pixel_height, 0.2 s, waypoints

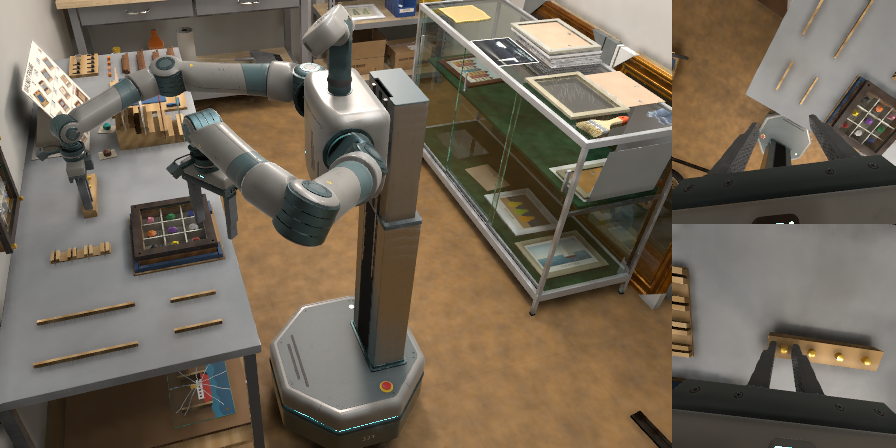R -747 1152 1517, 0 100 0, -30 0 95, 28. L -264 907 1115, 0 100 0, -84 0 55, 90. Base. Camera 1190, 1 63 78, 100 -2 0

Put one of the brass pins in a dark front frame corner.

R087201039499500501472 L215224283500500499500 B500500500
